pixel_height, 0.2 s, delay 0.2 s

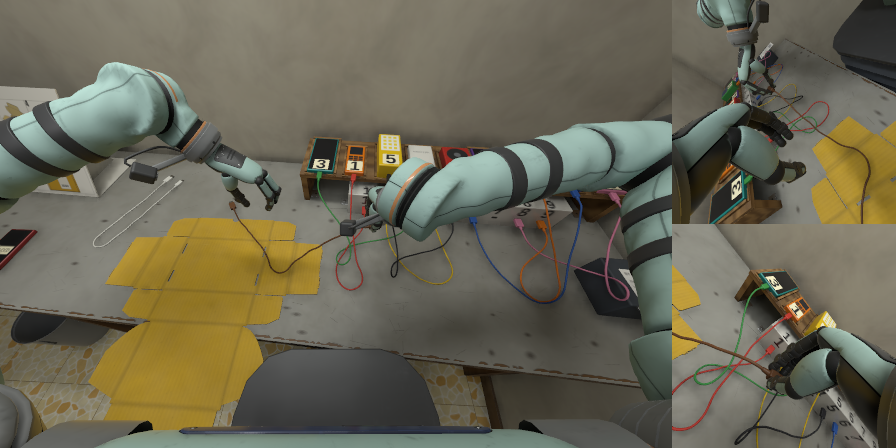R 73 361 262, -1 100 0, -3 0 100, 6, tips 13 29 105, 21 46 106, 5 49 105. L -150 318 279, 0 100 0, -100 0 4, 30, tips 12 -18 104, 20 -61 105, 6 -61 105. Base. Head 0 48. Camera 535, 0 81 58, 100 0 0

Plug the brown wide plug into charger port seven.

R370223176501500499494t503520492i497489495m499492496 L252203217501500499501t500500500i500500500m500500500 B499500500
